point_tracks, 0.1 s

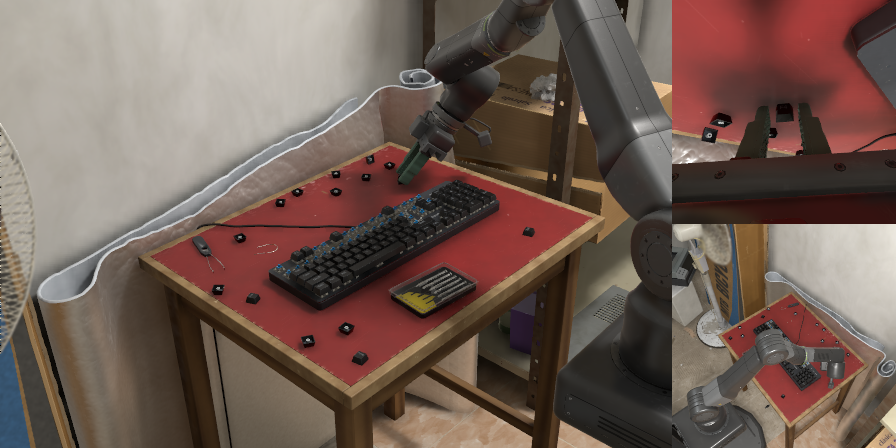R 135 -99 1563, -55 75 38, 6 49 -87, 27. Base. Camera 710, -5 -87 -49
0: (440.2, 124.3, 1.517)
1: (402.2, 167.5, 1.583)
2: (405.5, 178.1, 1.542)
base: (0.000, 0.000, 0.000)

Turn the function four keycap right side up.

0: (440.4, 124.2, 1.517)
1: (402.8, 168.8, 1.578)
2: (405.3, 176.6, 1.548)
